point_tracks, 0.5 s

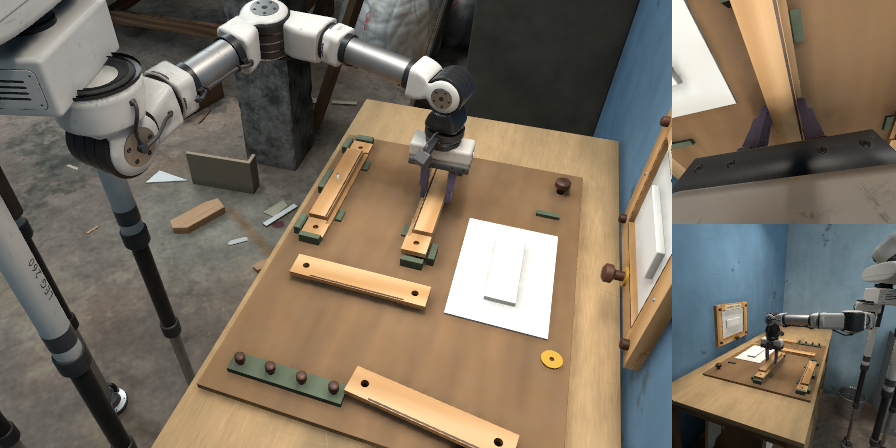R 195 -61 1099, 2 73 68, -94 -22 26, 37. Base. Camera 1594, -2 -74 -68
0: (442.2, 140.1, 1.017)
1: (449.6, 194.6, 1.091)
2: (420.9, 188.6, 1.106)
base: (0.000, 0.000, 0.000)

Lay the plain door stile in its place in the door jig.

0: (441.1, 148.9, 1.030)
1: (445.5, 201.5, 1.106)
2: (423.1, 196.7, 1.117)
